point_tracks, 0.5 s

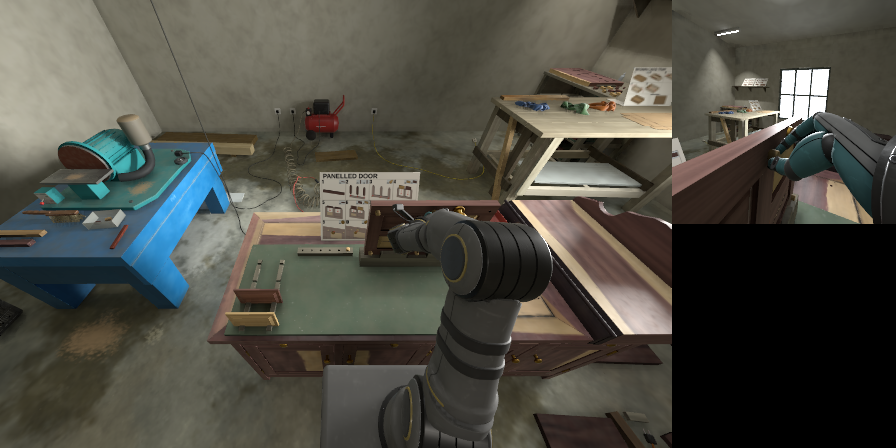R 309 -31 732, 27 -13 95, 91 -30 -30, 2, tips 13 28 104, 14 49 105, 6 37 53. Base. Head 0 45. Camera 806, 0 -71 -71
0: (440.2, 217.2, 0.618)
1: (430.4, 214.1, 0.735)
2: (437.8, 211.8, 0.729)
3: (0.013, 0.028, 0.104)
4: (0.014, 0.049, 0.105)
5: (0.006, 0.037, 0.053)
base: (0.000, 0.000, 0.000)
head: (0.001, 0.786)

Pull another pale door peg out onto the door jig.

0: (441.1, 219.2, 0.612)
1: (431.6, 215.7, 0.730)
2: (438.3, 213.7, 0.724)
3: (0.016, 0.056, 0.091)
4: (0.018, 0.025, 0.092)
5: (0.006, 0.038, 0.053)
